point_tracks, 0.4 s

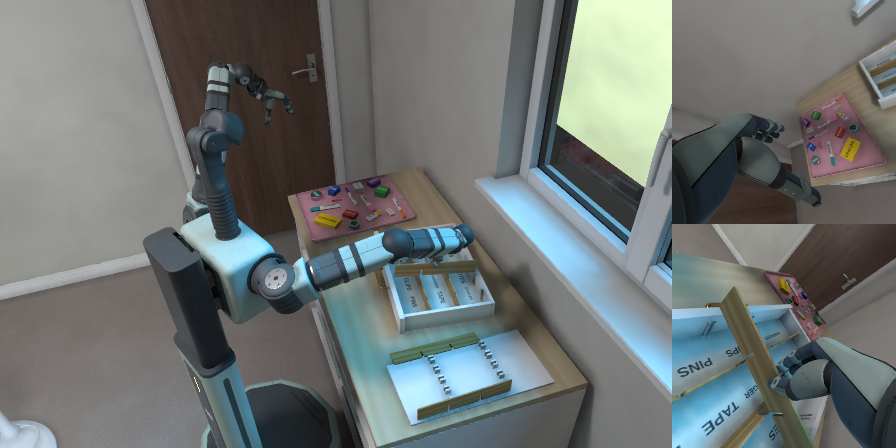R 317 126 1703, 4 80 61, -41 -54 73, 0, tips 13 33 105, 17 47 105, 3 43 105, -11 39 102. L -189 -356 1774, 9 79 60, -76 44 -47, 81, tips 13 10 103, 18 -89 104, 3 -89 105, -11 -90 102. Base. Camera 2025, -9 -79 -60
0: (437.0, 233.0, 1.631)
1: (435.7, 264.2, 1.696)
2: (432.3, 260.5, 1.711)
3: (0.013, 0.033, 0.105)
4: (0.017, 0.047, 0.105)
5: (0.003, 0.043, 0.105)
6: (-0.011, 0.039, 0.102)
10: (272.5, 81.8, 1.701)
11: (265.7, 121.4, 1.750)
12: (290.3, 110.9, 1.797)
13: (0.013, 0.010, 0.103)
14: (0.018, -0.089, 0.104)
15: (0.003, -0.089, 0.105)
16: (-0.011, -0.090, 0.102)
base: (0.000, 0.000, 0.000)

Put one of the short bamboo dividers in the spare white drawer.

0: (436.8, 235.6, 1.636)
1: (435.8, 266.6, 1.702)
2: (432.3, 262.8, 1.717)
3: (0.012, 0.042, 0.101)
4: (0.017, 0.042, 0.103)
5: (0.004, 0.039, 0.103)
6: (-0.010, 0.038, 0.102)
